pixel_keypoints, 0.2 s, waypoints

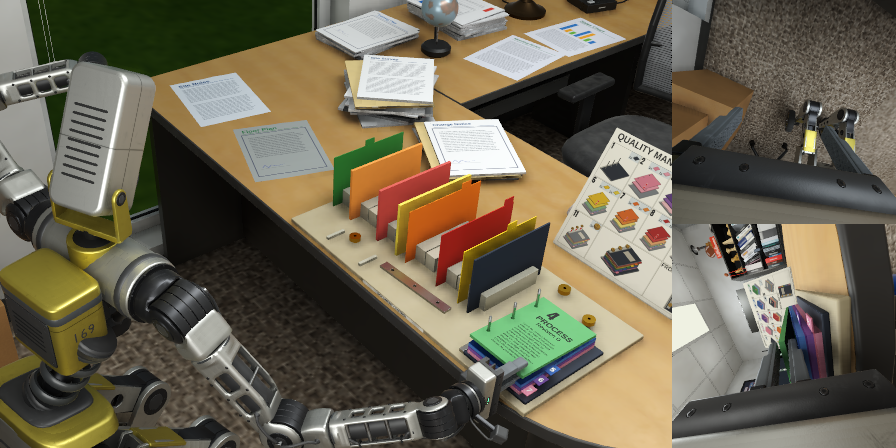R 343 270 1628, 80 -34 50, -3 80 59, 13. L -527 -165 1989, -2 81 59, 76 40 -51, 110. Base. Camera 1972, 2 -81 -59

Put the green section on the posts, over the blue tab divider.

R638780480685728481683744479 L264322500 B500500500
